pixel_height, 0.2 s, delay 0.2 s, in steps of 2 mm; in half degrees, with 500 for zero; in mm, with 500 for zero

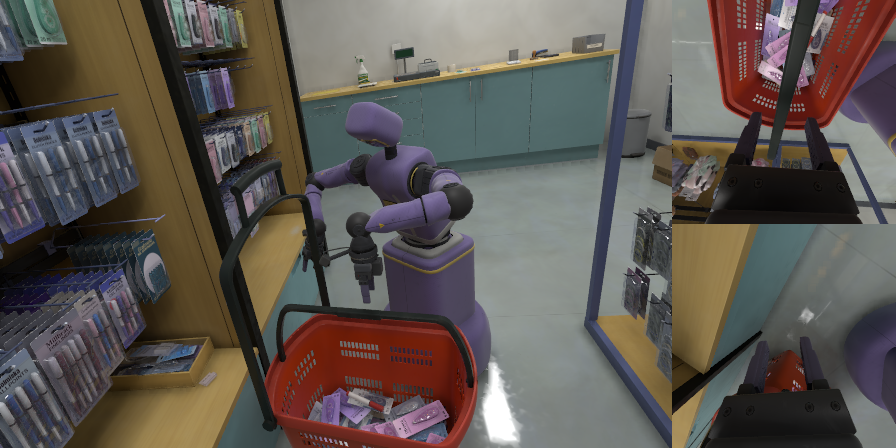R -210 703 1257, -32 94 11, 83 23 51, 36. L -1 537 797, 0 100 -6, 25 6 97, 50. Camera 1169, -6 39 92, 99 15 0

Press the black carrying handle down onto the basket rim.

R304265231505499503500 L367295310499503500500
